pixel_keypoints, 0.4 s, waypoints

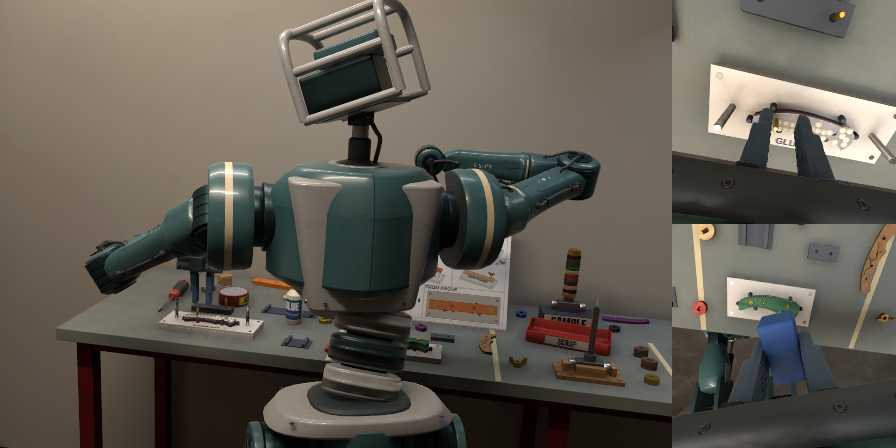R 187 68 1460, -5 97 22, 98 1 19, 30. L -318 177 1590, -5 98 21, 98 8 -16, 22. Base. Camera 1388, 5 -98 -21

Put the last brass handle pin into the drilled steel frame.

R588464500575545501593545500 L391521553399590552382589552 B500500500
